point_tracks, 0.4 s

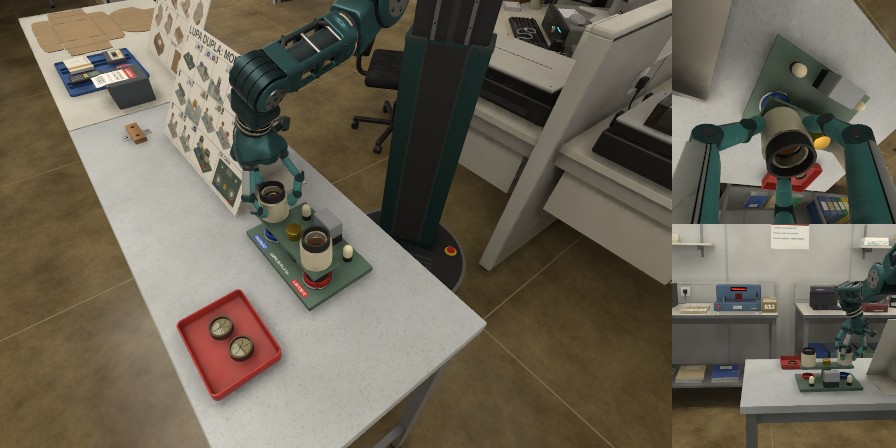R -121 -43 706, 12 81 58, 58 41 -70, 49, tips 0 -33 152, 29 17 152, -29 16 152. Base. Camera 588, 1 -69 -73
0: (256.2, 141.5, 0.637)
1: (263.7, 193.7, 0.731)
2: (280.3, 207.2, 0.682)
3: (0.000, -0.033, 0.152)
4: (0.029, 0.017, 0.152)
5: (-0.029, 0.016, 0.152)
base: (0.000, 0.000, 0.000)

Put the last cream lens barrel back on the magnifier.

0: (269.7, 140.8, 0.641)
1: (276.7, 194.4, 0.729)
2: (268.5, 208.2, 0.684)
3: (0.000, -0.020, 0.148)
4: (0.012, 0.007, 0.146)
5: (-0.012, 0.007, 0.145)
